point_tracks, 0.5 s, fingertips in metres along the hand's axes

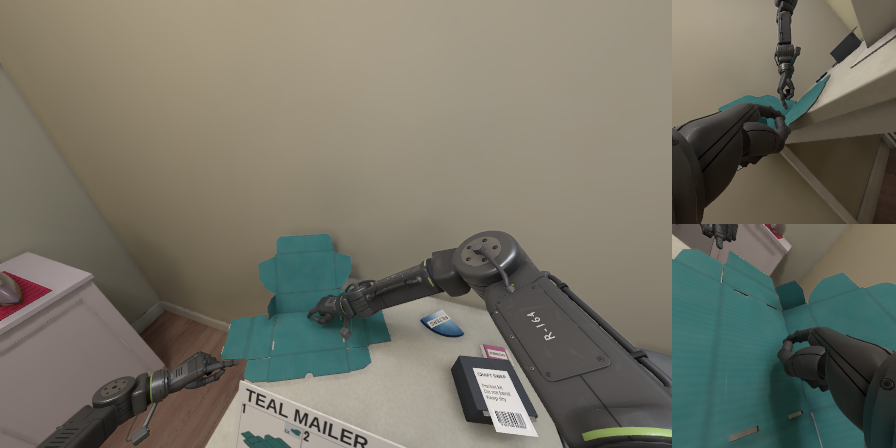R -33 300 683, -7 80 59, -86 -35 37, 0, tips 28 66 80, 24 93 102, 5 34 53, -8 32 49, -18 31 46. L -303 395 592, 53 47 71, -67 74 0, 0, tips 27 -65 79, 24 -92 102, 5 -34 54, -8 -32 49, -18 -32 46. Base. Camera 1449, 0 -83 -56
0: (326.2, 297.5, 0.611)
1: (327.0, 323.0, 0.679)
2: (321.4, 319.7, 0.686)
3 thumb: (0.028, 0.066, 0.080)
4 index: (0.024, 0.093, 0.102)
5 middle: (0.005, 0.034, 0.053)
6 ring: (-0.008, 0.032, 0.049)
7 little: (-0.018, 0.031, 0.046)
10: (173.2, 372.6, 0.507)
11: (217.8, 375.5, 0.592)
12: (222.9, 369.9, 0.592)
13 thumb: (0.027, -0.065, 0.079)
14 index: (0.024, -0.092, 0.102)
15 middle: (0.005, -0.034, 0.054)
16 ring: (-0.008, -0.032, 0.049)
17 little: (-0.018, -0.032, 0.046)
base: (0.000, 0.000, 0.000)

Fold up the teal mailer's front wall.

0: (331.8, 298.6, 0.630)
1: (330.3, 322.4, 0.700)
2: (325.5, 318.2, 0.709)
6 ring: (-0.009, 0.032, 0.049)
10: (179.3, 366.0, 0.508)
11: (208.6, 381.1, 0.586)
12: (215.7, 375.4, 0.592)
13 thumb: (0.027, -0.066, 0.080)
17 little: (-0.019, -0.032, 0.046)
